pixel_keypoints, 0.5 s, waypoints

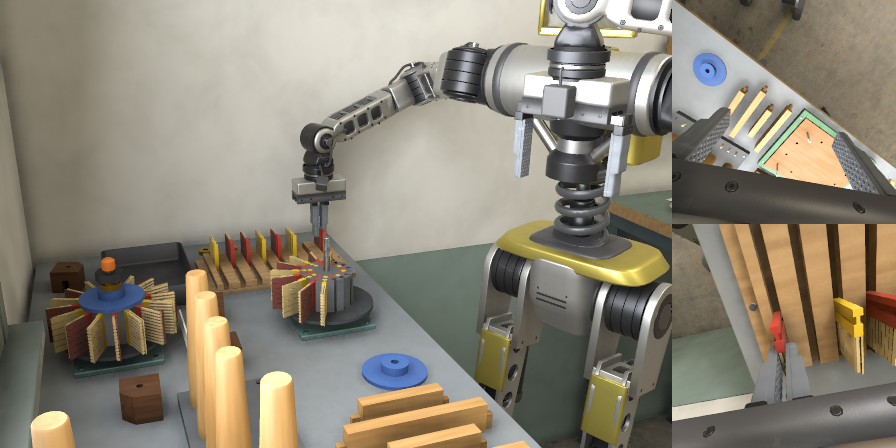R -37 14 1571, 1 95 33, -94 11 -31, 6. L 280 -59 859, 0 95 32, 69 24 -69, 110. Base. Camera 585, 0 -95 -32

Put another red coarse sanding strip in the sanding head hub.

R483395478488474478480475479 L737279500 B500500500
